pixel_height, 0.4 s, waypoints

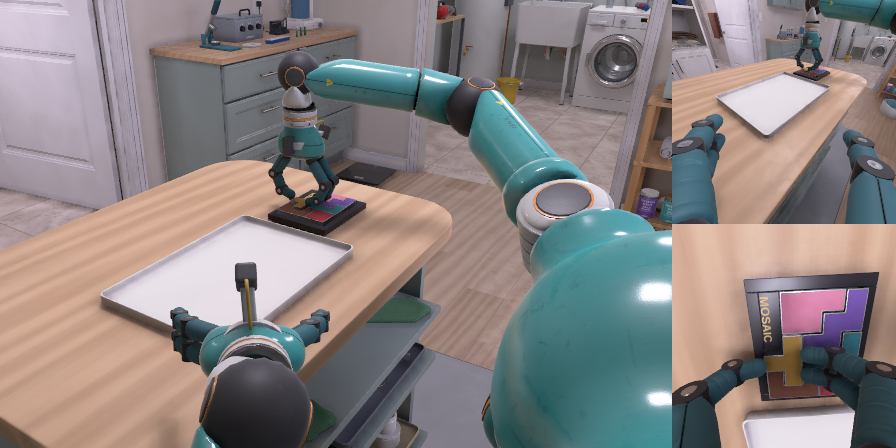R -56 439 1023, 2 100 -1, 85 -2 -53, 32, tips 0 -26 130, 12 24 131, -12 24 131. L -84 365 526, -15 34 93, 99 2 15, 126, tips 0 75 145, 12 -74 147, -12 -74 147. Base. Camera 461, 1 43 90, 100 -1 0

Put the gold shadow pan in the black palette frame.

R301199025500500500508t500495500i500505500m500505500 B500500500
